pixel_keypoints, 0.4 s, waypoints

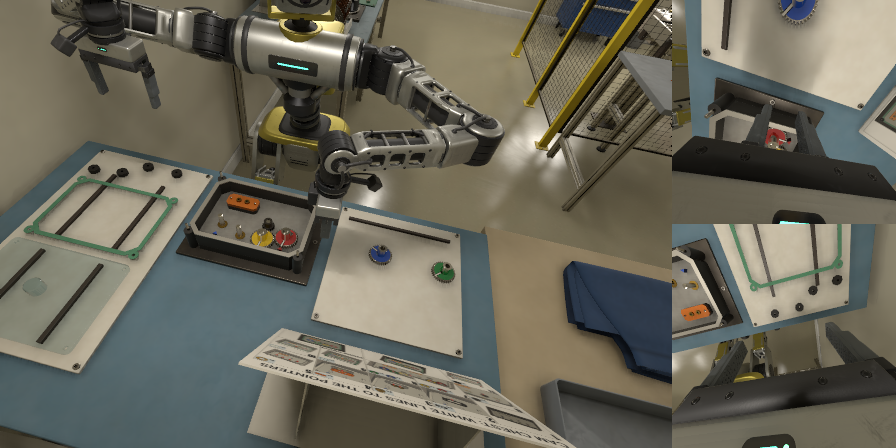R -448 -279 725, -15 61 78, -96 -27 2, 110. L -21 4 755, -11 62 77, -12 76 -63, 34. Base. Camera 692, 11 -62 -77

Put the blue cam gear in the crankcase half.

R273220500 L520449504520518508503491499 B500500500
